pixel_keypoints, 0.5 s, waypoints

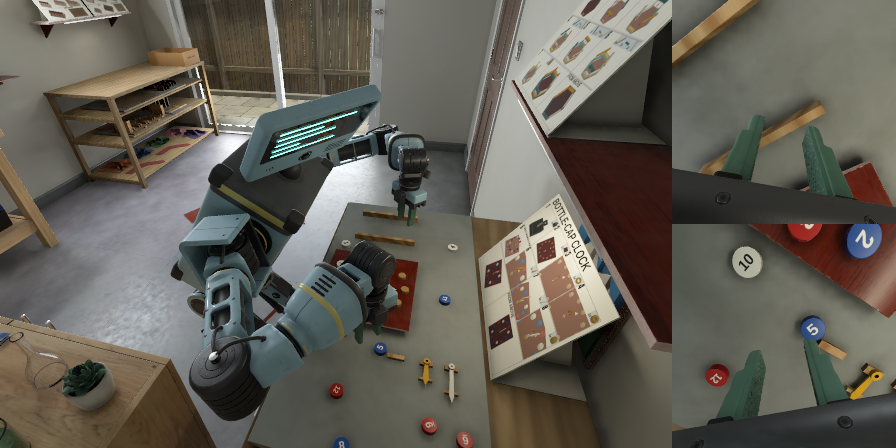R 72 245 785, 2 82 58, 88 -29 38, 37. L 226 -17 1133, 2 80 59, 50 51 -70, 37. Base. Camera 1606, -3 -81 -59

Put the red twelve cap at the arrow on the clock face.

R533604501520667501541652501 L572443501 B510472500
